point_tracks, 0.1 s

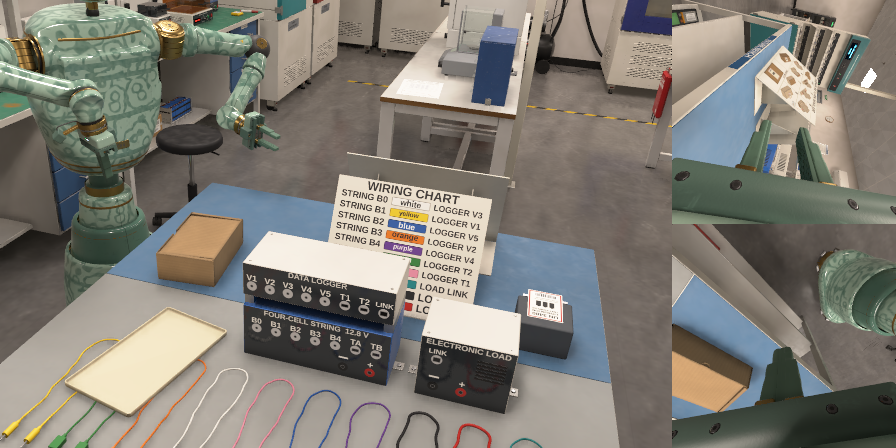R -596 -134 1699, 7 82 57, -69 -37 62, 0. L -194 -260 2069, 77 45 -45, 17 -83 -53, 31. Base. Camera 893, 5 -88 -46
0: (93.4, 130.0, 1.631)
1: (108.2, 172.7, 1.693)
2: (104.6, 170.2, 1.705)
10: (247.1, 126.8, 2.123)
11: (274.9, 134.0, 2.056)
12: (273.0, 148.3, 2.082)
base: (0.000, 0.000, 0.000)

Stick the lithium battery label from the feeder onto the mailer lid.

0: (93.6, 130.3, 1.631)
1: (108.3, 173.0, 1.693)
2: (104.7, 170.5, 1.705)
10: (247.2, 126.9, 2.123)
11: (275.0, 134.1, 2.055)
12: (273.0, 148.4, 2.082)
base: (-0.015, 0.045, -0.062)
